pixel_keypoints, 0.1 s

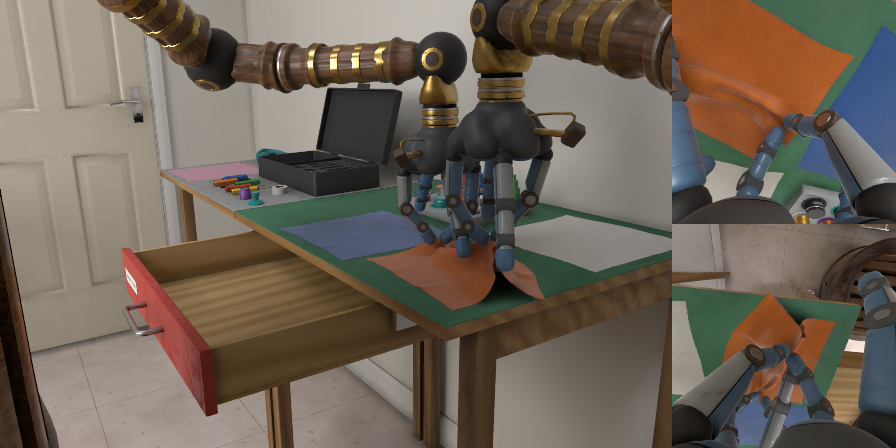R 220 13 811, 3 97 26, -99 -1 17, 0, tips 0 -2 178, 121 0 175, 0 17 177, -121 0 174. L 172 17 985, 4 97 25, -100 5 -7, 5, tips 0 13 178, 146 0 158, 0 -12 178, -145 0 158. Base. Camera 1134, -3 -97 -26

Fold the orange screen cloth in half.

R661383500t500502499i501500499m500496498r500500500 L600401497590507497608506497t500501500i501500499m500498501r499500500 B500500500
